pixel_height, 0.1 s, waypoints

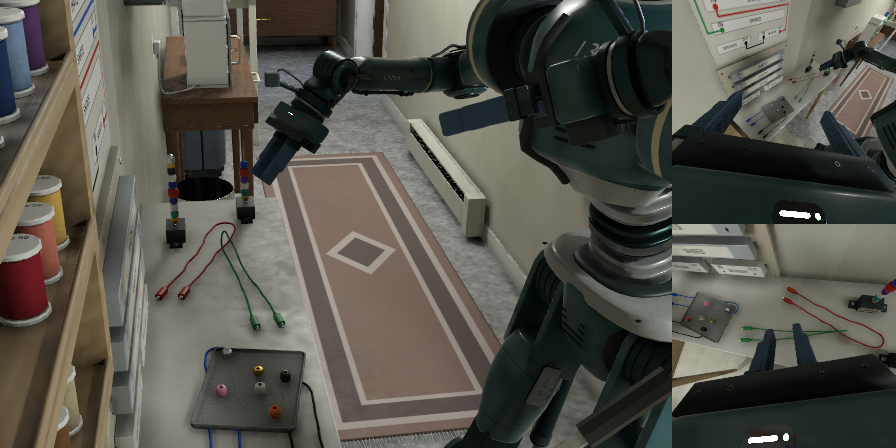R -113 521 1286, -57 74 -36, -52 1 85, 25. L 148 233 731, -68 43 60, 69 9 72, 110. Base. Camera 719, 1 43 90, 100 -2 0

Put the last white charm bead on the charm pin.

R263181195499491500500 L492112485 B500500500
